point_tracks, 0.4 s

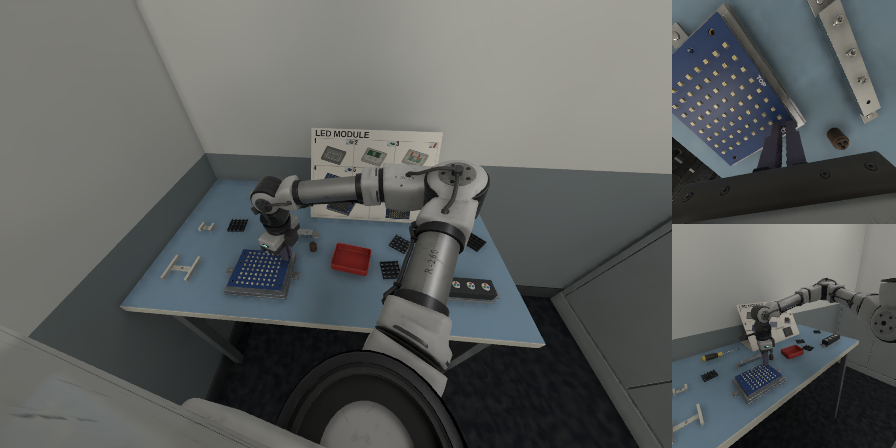R -145 89 657, 1 68 73, 43 -66 61, 7. Base. Camera 578, 0 -69 -72
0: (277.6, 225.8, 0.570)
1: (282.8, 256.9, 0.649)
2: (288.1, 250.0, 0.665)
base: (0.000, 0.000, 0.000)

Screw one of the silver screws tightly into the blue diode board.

0: (277.5, 226.0, 0.569)
1: (281.3, 259.1, 0.643)
2: (289.5, 248.4, 0.669)
